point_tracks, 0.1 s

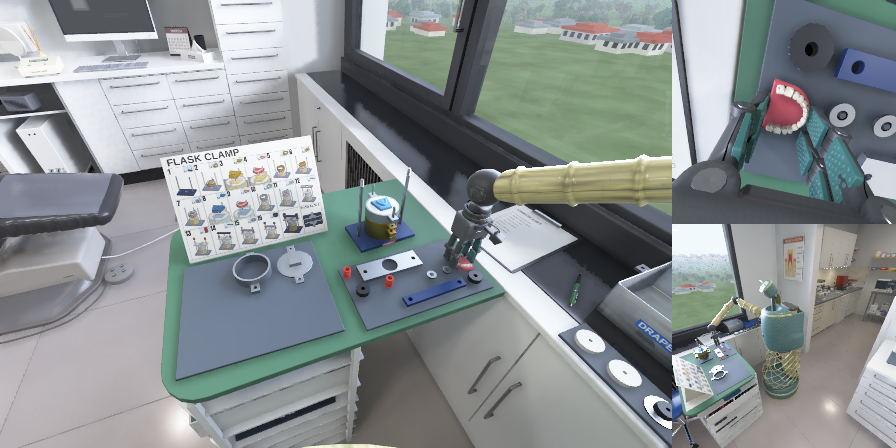R 350 90 862, 0 76 65, -95 20 -24, 42. Base. Head -5 40. Camera 656, 0 -76 -64
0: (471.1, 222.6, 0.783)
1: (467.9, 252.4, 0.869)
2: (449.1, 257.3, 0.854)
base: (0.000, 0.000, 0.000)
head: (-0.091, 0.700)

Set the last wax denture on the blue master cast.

0: (473.3, 214.6, 0.768)
1: (469.2, 245.8, 0.853)
2: (451.4, 250.5, 0.839)
head: (-0.093, 0.700)
